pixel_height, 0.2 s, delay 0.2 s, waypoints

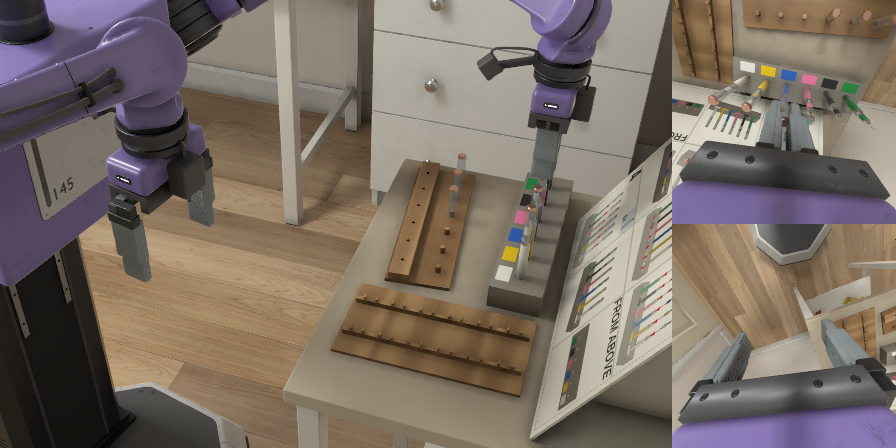R -178 620 744, 0 100 0, 52 0 85, 94. L 268 699 987, -3 100 -9, 34 10 93, 12. Base. Camera 856, 0 63 78, 100 1 0

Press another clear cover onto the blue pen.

R169239236 L540180135509500496488 B501500501
